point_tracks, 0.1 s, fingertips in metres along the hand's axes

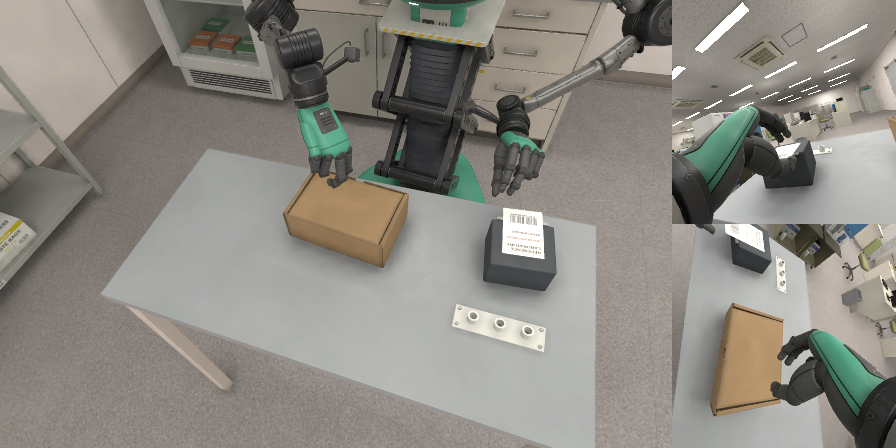R -16 -104 793, -15 54 83, 57 73 -37, 35, tips 15 22 124, 24 72 125, 6 71 125, -10 40 66, -22 39 59. L 327 -70 821, -30 95 -5, -7 3 100, 30, tips 15 -25 125, 24 -69 126, 6 -69 125, -10 -41 66, -21 -39 60. Base. Camera 747, -9 -59 -80
0: (336.0, 121.7, 0.693)
1: (318.3, 158.4, 0.803)
2: (334.7, 178.2, 0.783)
3 thumb: (0.015, 0.022, 0.124)
4 index: (0.024, 0.072, 0.125)
5 middle: (0.006, 0.071, 0.125)
6 ring: (-0.010, 0.040, 0.066)
7 little: (-0.022, 0.039, 0.059)
10: (517.8, 130.0, 0.827)
11: (495.1, 188.7, 0.846)
12: (506.7, 185.8, 0.796)
13 thumb: (0.015, -0.025, 0.125)
14 index: (0.024, -0.069, 0.126)
15 middle: (0.006, -0.069, 0.125)
16 ring: (-0.010, -0.041, 0.066)
17 little: (-0.021, -0.039, 0.060)
base: (0.000, 0.000, 0.000)

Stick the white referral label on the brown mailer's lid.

0: (326.3, 121.1, 0.674)
1: (302.5, 158.6, 0.779)
2: (324.6, 176.8, 0.768)
3 thumb: (0.015, 0.021, 0.124)
5 middle: (0.006, 0.072, 0.125)
6 ring: (-0.010, 0.040, 0.065)
7 little: (-0.021, 0.039, 0.059)
10: (526.3, 131.4, 0.833)
11: (511.8, 191.6, 0.847)
12: (519.8, 186.9, 0.799)
